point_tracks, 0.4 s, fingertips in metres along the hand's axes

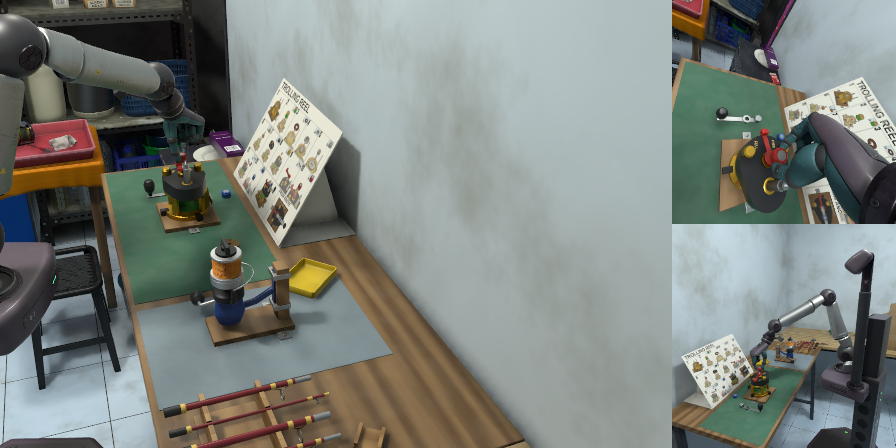R -362 -164 1588, -2 88 47, 23 -46 86, 11, tips 15 28 124, 15 63 126, 7 45 63, -10 43 56, -22 42 51. Base. Camera 794, 3 -88 -48
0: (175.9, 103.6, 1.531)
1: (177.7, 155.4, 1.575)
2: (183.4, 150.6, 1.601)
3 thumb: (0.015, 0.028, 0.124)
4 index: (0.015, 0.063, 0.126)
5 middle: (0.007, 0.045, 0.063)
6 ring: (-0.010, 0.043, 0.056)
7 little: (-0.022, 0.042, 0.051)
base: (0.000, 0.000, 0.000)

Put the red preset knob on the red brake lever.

0: (176.0, 106.9, 1.535)
1: (178.8, 157.5, 1.583)
2: (182.5, 154.3, 1.601)
3 thumb: (0.016, 0.040, 0.121)
4 index: (0.017, 0.052, 0.122)
